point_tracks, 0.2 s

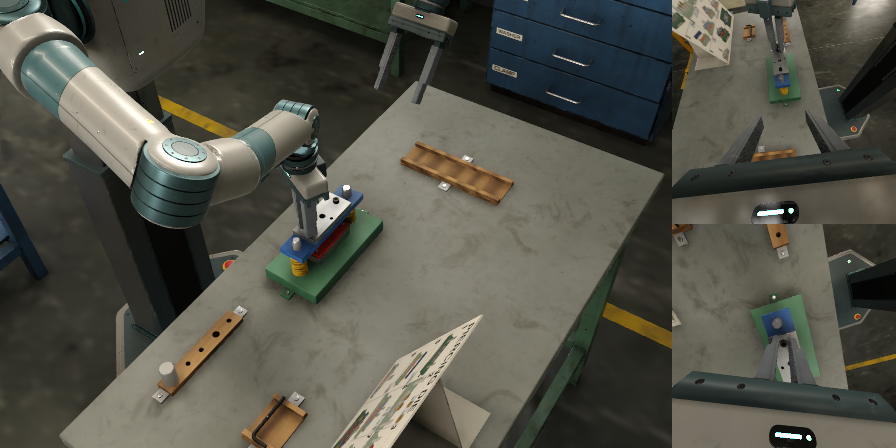R -56 4 1475, 6 67 74, -48 -63 61, 18. L 128 -273 1561, -33 92 23, -81 -40 43, 79. Base. Camera 1214, -6 -67 -74
0: (300.8, 180.9, 1.387)
1: (310.9, 231.3, 1.464)
2: (301.8, 218.9, 1.487)
10: (418.1, 33.0, 1.534)
11: (377.3, 82.3, 1.582)
12: (418.2, 97.8, 1.540)
base: (0.000, 0.000, 0.000)

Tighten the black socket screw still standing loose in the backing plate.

0: (301.0, 180.8, 1.387)
1: (312.2, 230.7, 1.464)
2: (300.6, 219.5, 1.486)
10: (418.1, 33.0, 1.534)
11: (377.3, 82.3, 1.582)
12: (418.1, 97.8, 1.540)
